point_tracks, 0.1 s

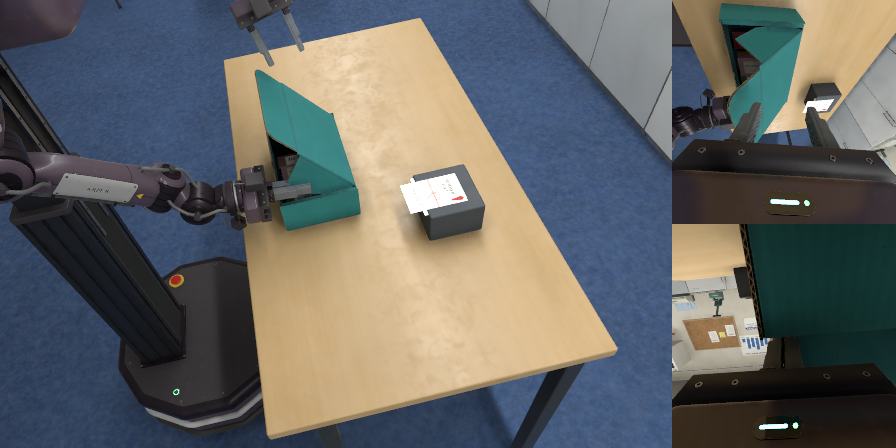R -62 -74 1036, 98 -16 11, -19 -76 62, 2. L -102 -340 1039, 42 81 41, 91 -40 -12, 56. Base. Camera 860, -11 -62 -78
0: (242.8, 195.1, 1.023)
1: (304.5, 189.6, 1.029)
2: (302.7, 181.7, 1.043)
10: (254.5, -8.7, 0.990)
11: (300.7, 42.9, 1.034)
12: (266.4, 59.9, 1.043)
base: (0.000, 0.000, 0.000)

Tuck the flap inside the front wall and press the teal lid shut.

0: (243.2, 195.3, 1.023)
1: (304.7, 189.6, 1.029)
2: (303.2, 182.2, 1.042)
10: (259.8, 4.2, 0.950)
11: (306.7, 58.2, 0.994)
12: (270.7, 74.8, 1.006)
